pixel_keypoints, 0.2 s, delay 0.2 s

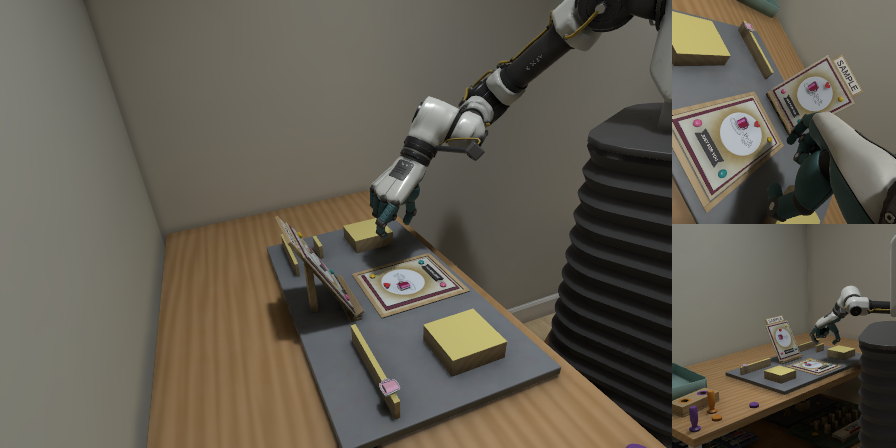R 117 11 788, -3 84 54, -70 37 -61, 38, tips 15 11 113, 15 83 115, 6 44 74, -10 40 66, -21 39 59. Base. Camera 484, -9 -88 -46

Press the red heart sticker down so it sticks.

R566414510569488509550504507t499500500i500500500m500500500r500500500l500500500 B500500500
